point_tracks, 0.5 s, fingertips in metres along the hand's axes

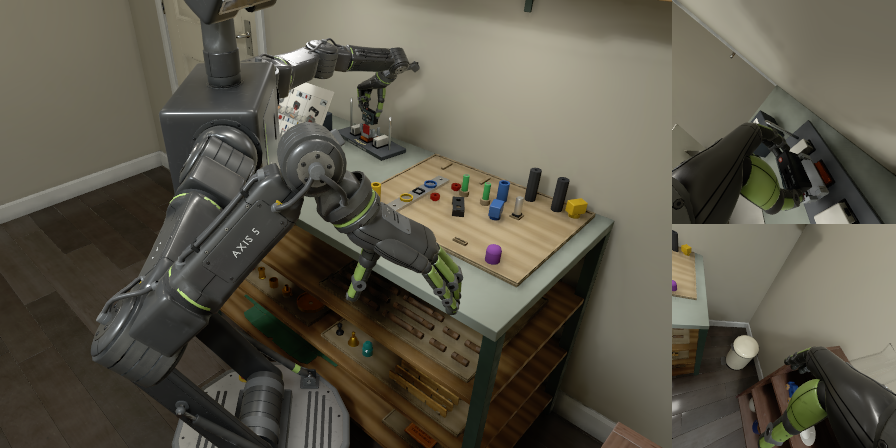R 81 87 671, 1 84 55, 100 0 -2, 96, tips 15 -12 123, 21 106 124, 4 106 125, -13 107 122, -28 104 102. L 118 -387 1823, -12 86 49, 57 47 -68, 53, tips 16 -10 125, 24 -78 126, 6 -78 125, -10 -43 56, -22 -42 51. Base. Camera 801, -1 -84 -55
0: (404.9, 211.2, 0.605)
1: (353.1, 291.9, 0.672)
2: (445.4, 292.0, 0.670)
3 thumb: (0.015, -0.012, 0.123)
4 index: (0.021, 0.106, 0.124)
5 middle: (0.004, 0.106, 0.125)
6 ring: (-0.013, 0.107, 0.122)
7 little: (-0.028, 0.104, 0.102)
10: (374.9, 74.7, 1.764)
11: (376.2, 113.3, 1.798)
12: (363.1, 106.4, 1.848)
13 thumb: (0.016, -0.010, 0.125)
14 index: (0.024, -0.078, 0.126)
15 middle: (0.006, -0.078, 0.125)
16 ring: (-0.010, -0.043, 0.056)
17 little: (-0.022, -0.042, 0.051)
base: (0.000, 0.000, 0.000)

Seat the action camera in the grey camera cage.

0: (404.7, 211.1, 0.605)
1: (352.8, 291.8, 0.672)
2: (445.1, 291.9, 0.670)
10: (370.2, 78.7, 1.758)
11: (373.9, 115.8, 1.805)
12: (363.7, 110.3, 1.845)
13 thumb: (0.017, -0.039, 0.120)
14 index: (0.023, -0.066, 0.124)
15 middle: (0.005, -0.064, 0.121)
16 ring: (-0.010, -0.042, 0.056)
17 little: (-0.021, -0.041, 0.051)
